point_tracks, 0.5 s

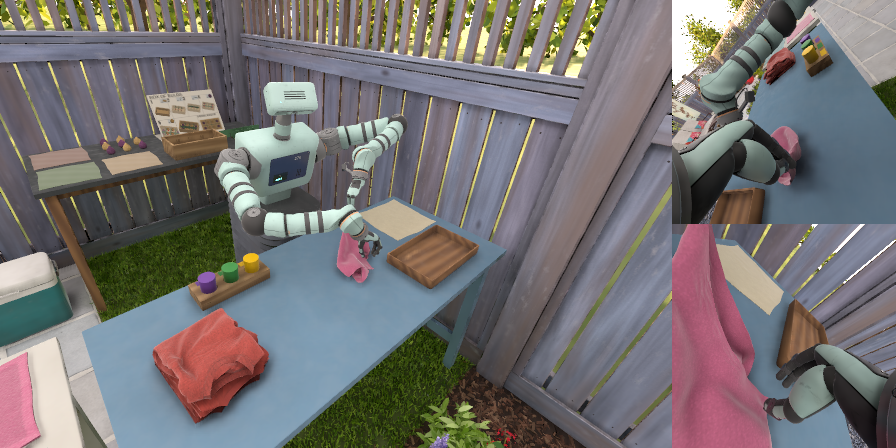R 115 106 1184, -3 84 54, 90 -21 37, 26, tips 13 20 104, 18 59 105, 3 58 105. L 60 -62 1296, -4 85 53, 29 -50 82, 0, tips 9 -45 100, 15 -40 103, 2 -46 106. Base. Camera 775, 4 -85 -53
0: (370.1, 224.4, 1.120)
1: (361.6, 254.2, 1.176)
2: (372.8, 251.1, 1.193)
3: (0.013, 0.020, 0.104)
4: (0.018, 0.059, 0.105)
5: (0.003, 0.058, 0.105)
10: (352.4, 179.1, 1.233)
11: (350.9, 206.1, 1.305)
12: (349.6, 208.4, 1.288)
13: (0.009, -0.045, 0.100)
14: (0.015, -0.040, 0.103)
15: (0.002, -0.046, 0.106)
base: (0.000, 0.000, 0.000)

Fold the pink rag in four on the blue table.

0: (371.0, 234.7, 1.147)
1: (362.7, 263.4, 1.202)
2: (373.7, 260.2, 1.219)
3: (0.013, 0.019, 0.104)
4: (0.018, 0.059, 0.106)
13: (0.015, -0.056, 0.094)
14: (0.016, -0.031, 0.099)
15: (0.004, -0.037, 0.101)
